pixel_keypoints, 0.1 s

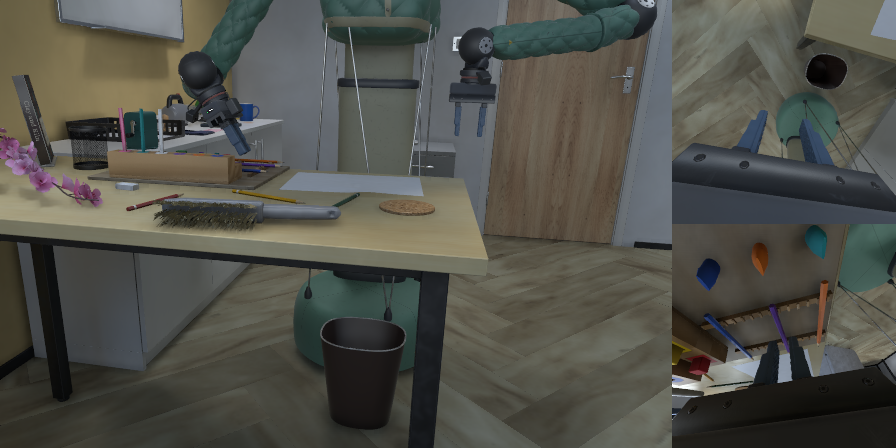R -226 -181 1213, 49 86 14, 19 -27 94, 15. L 342 -239 1300, -3 96 28, -98 -8 17, 46. Base. Camera 958, 2 -96 -27

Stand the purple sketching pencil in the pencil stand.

R381327501 L635289500617360500643362500 B500500500
